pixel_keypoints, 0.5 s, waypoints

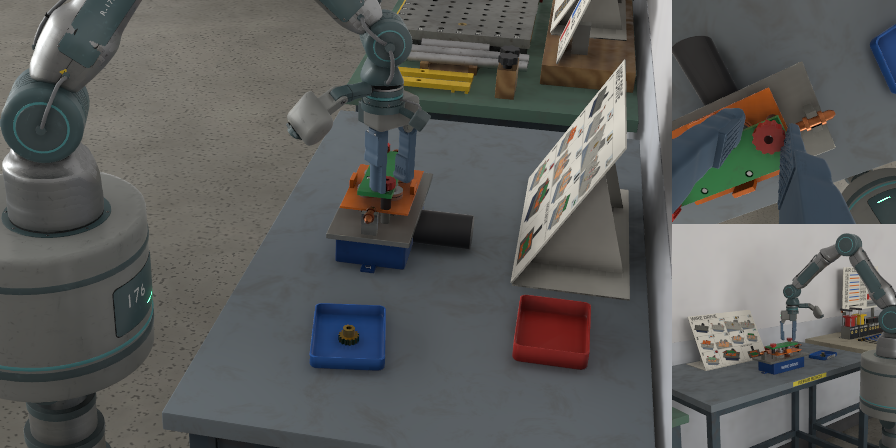R 73 -67 1850, -1 89 46, -80 27 -54, 39. Base. Camera 941, 2 -89 -46

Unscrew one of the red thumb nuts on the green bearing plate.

R544331509557437493526424525 B500500500
